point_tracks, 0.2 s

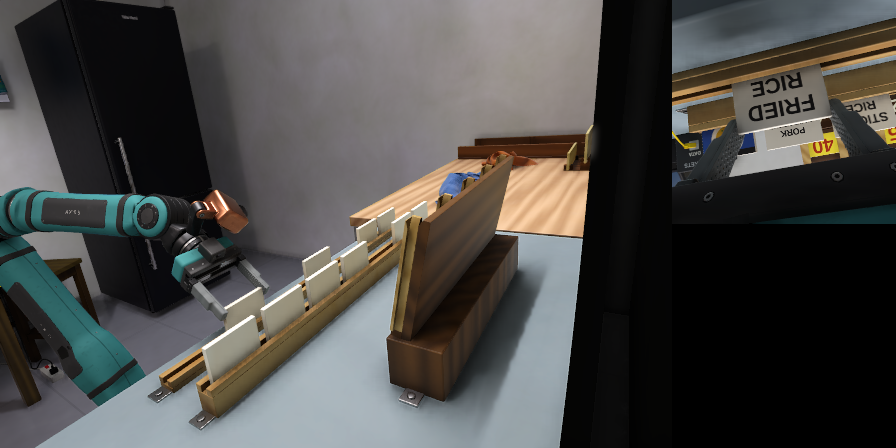R -162 129 679, 72 63 -29, 57 -31 76, 87. Camera 373, -11 -95 -30
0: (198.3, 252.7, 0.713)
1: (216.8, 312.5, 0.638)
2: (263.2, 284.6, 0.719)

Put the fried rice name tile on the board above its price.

0: (197.9, 251.9, 0.712)
1: (218.9, 310.3, 0.641)
2: (260.9, 285.1, 0.715)
